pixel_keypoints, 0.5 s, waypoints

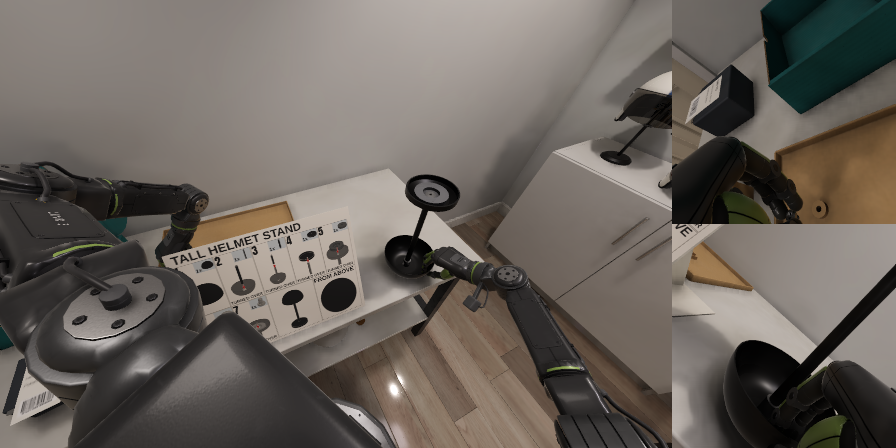R 277 141 727, -23 43 87, -56 -79 24, 0, tips 14 38 124, 23 50 124, 6 52 126, -10 43 56, -22 41 51. L -447 120 713, 6 71 70, 74 -50 44, 4, tips 16 -37 124, 24 -56 125, 7 -57 125, -10 -41 65, -22 -39 58. Base. Head 37 46. Camera 673, 0 -69 -73

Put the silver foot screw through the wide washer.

R616550499593574498587562501t501512496i498493497m500496498r500500500l500500500 L354480510381529478376531492t499498500i500501500m499502500r500501501l500500500
